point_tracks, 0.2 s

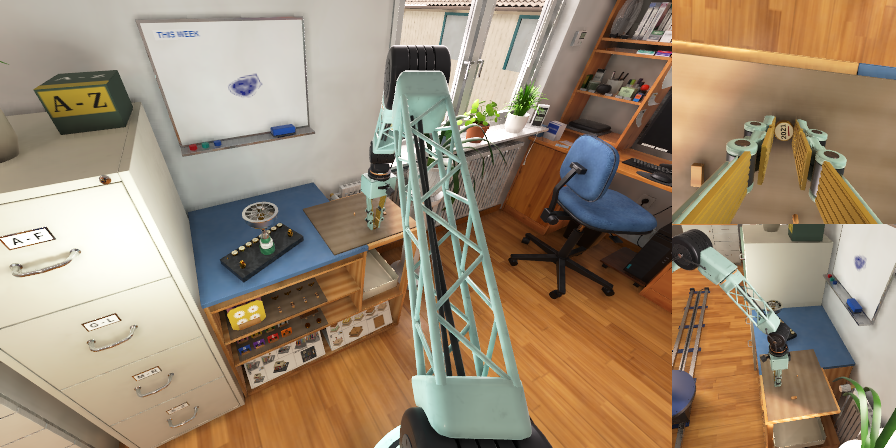R 171 -4 1273, 0 79 62, -91 26 -33, 22. Base. Camera 817, 0 -79 -62
0: (375.5, 199.6, 1.198)
1: (377.2, 220.8, 1.280)
2: (369.0, 223.3, 1.266)
base: (0.000, 0.000, 0.000)

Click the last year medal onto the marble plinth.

0: (372.5, 196.6, 1.188)
1: (373.5, 218.5, 1.267)
2: (367.1, 220.2, 1.257)
